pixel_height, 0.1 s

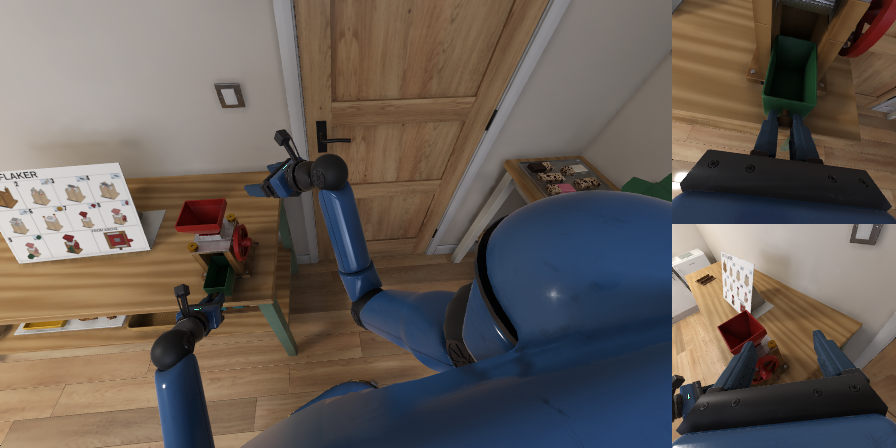R -187 435 497, -78 45 43, 48 0 88, 78. L -346 711 297, -7 66 75, 100 0 9, 20. Base. Camera 761, 0 78 63, 100 0 0

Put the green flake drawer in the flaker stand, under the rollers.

R261179325 L217289049500500500489 B500500500
